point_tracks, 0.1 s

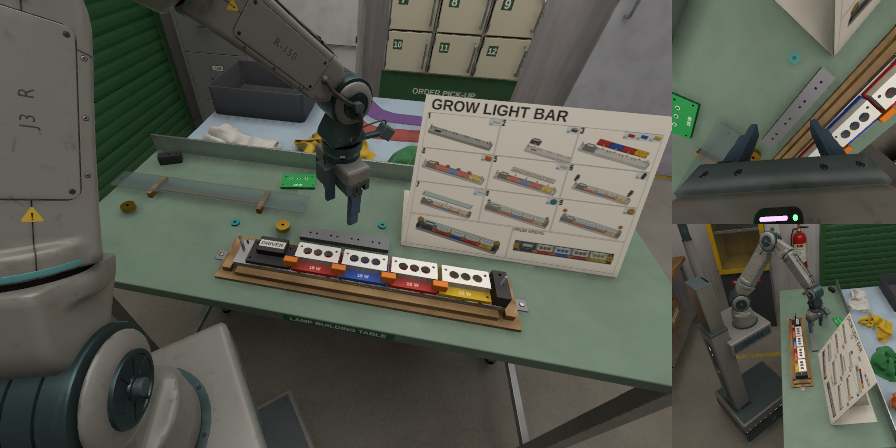R 10 -37 637, -1 70 71, 52 61 -60, 74. Base. Camera 509, 1 -71 -71
0: (340.8, 153.7, 0.552)
1: (327.9, 192.0, 0.665)
2: (352.7, 218.8, 0.609)
base: (0.000, 0.000, 0.000)

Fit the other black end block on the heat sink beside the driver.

0: (311.8, 143.3, 0.575)
1: (301.2, 183.3, 0.685)
2: (328.4, 205.8, 0.635)
